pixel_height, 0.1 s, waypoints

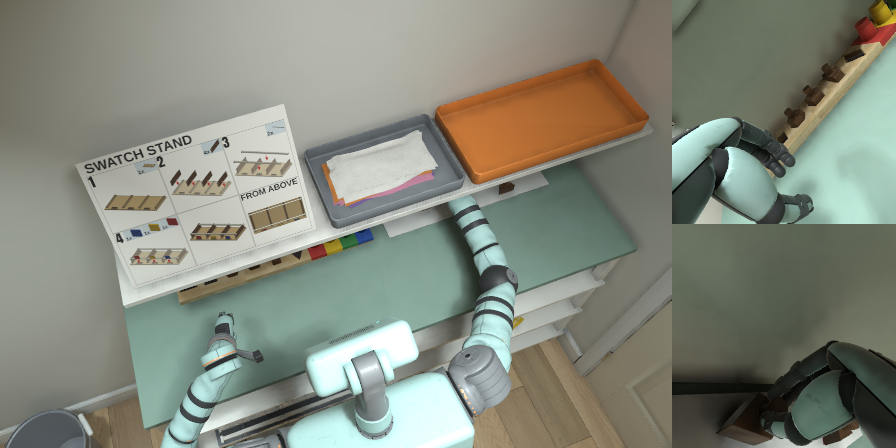R 299 1391 987, 6 99 12, 44 -14 89, 11, tips 12 26 104, 18 48 106, 4 51 105. L -319 1344 521, -6 98 20, 25 21 -95, 29, tips 13 -19 104, 18 -60 105, 3 -60 105. Base. Camera 1449, -3 85 53, 100 4 0

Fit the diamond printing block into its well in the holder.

R456185070501499500489t502514496i499491496m500495498 L230331104500500500499t500499500m500500500 B500500500
